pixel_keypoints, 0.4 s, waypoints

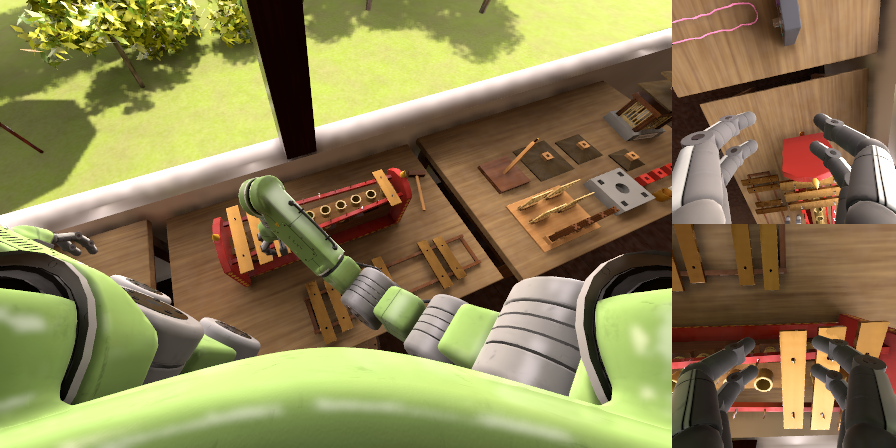R -155 54 729, -1 44 90, -93 32 -18, 63, tips 18 -40 147, 18 40 147, -18 40 146, -18 -40 146. L -598 100 559, 0 45 89, -15 -88 45, 64, tips 18 40 147, 18 -39 146, -18 -39 146, -18 40 146. Base. Head 0 63. Camera 932, 0 -45 -89

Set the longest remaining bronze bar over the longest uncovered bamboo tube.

R467576555485583547458599546t500500500i500500500m500500500r500500500 L182535501248536503236592498t500500500i500500500m500500500r500500500 B500500500
